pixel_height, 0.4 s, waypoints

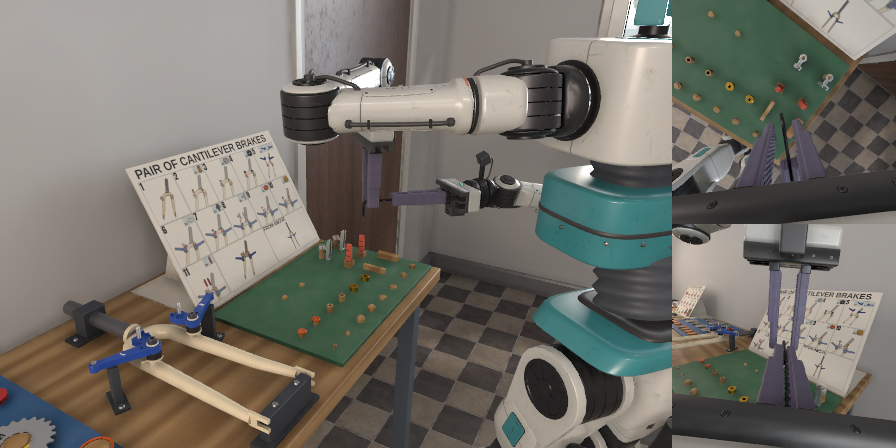R 136 354 1038, -97 0 -23, -23 7 97, 4. L 78 350 1024, 1 100 0, -23 0 97, 24. Base. Camera 513, 0 37 93, 100 -1 0

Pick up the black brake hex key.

R396198159507500502496 L366199162500500500500
